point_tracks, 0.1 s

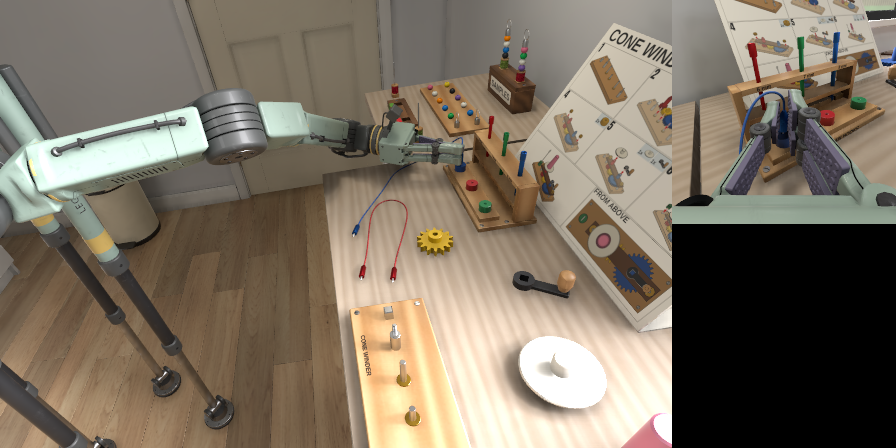R 240 -148 833, 91 21 -37, -40 69 -60, 8. Camera 1286, -13 -77 -63
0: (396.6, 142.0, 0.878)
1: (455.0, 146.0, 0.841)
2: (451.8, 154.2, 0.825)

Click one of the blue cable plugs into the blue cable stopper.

0: (397.8, 144.9, 0.885)
1: (455.1, 151.5, 0.849)
2: (453.0, 156.5, 0.835)
